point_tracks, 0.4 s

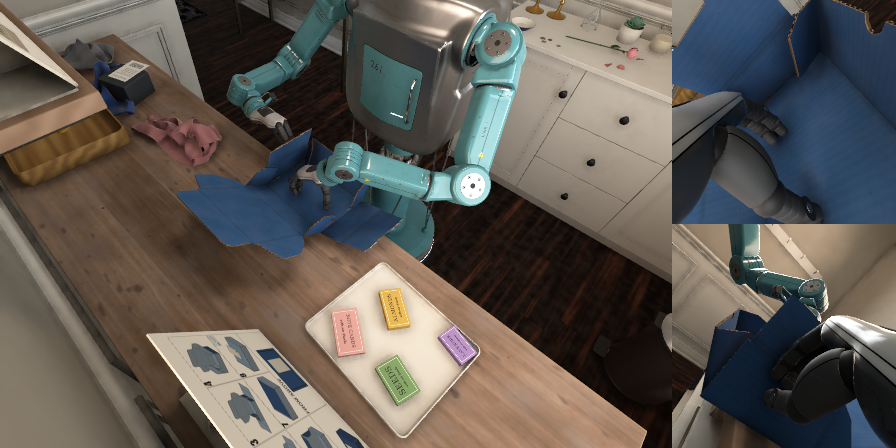R -137 -210 1050, 36 85 38, 53 15 -84, 12, tips 15 35 123, 21 62 125, 4 62 124. L -67 -73 1006, -8 64 76, 80 49 -33, 81, tips 15 3 124, 21 -94 125, 4 -94 125. Base. Camera 1575, 3 -60 -80
0: (269.2, 108.6, 1.005)
1: (284.8, 149.5, 1.063)
2: (289.5, 149.3, 1.036)
3: (0.015, 0.035, 0.123)
4: (0.021, 0.062, 0.125)
5: (0.004, 0.062, 0.124)
10: (312.0, 162.6, 0.914)
11: (325.3, 205.1, 0.989)
12: (296.3, 187.6, 1.022)
13: (0.015, 0.003, 0.124)
14: (0.021, -0.094, 0.125)
15: (0.004, -0.094, 0.125)
base: (0.000, 0.000, 0.000)

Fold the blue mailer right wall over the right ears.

0: (253.7, 89.9, 1.022)
1: (272.8, 130.5, 1.083)
2: (276.2, 129.2, 1.034)
3: (0.015, 0.024, 0.124)
4: (0.021, 0.069, 0.125)
5: (0.004, 0.076, 0.127)
10: (312.4, 165.7, 0.921)
11: (325.2, 207.3, 0.996)
12: (297.4, 190.6, 1.029)
13: (0.015, -0.001, 0.125)
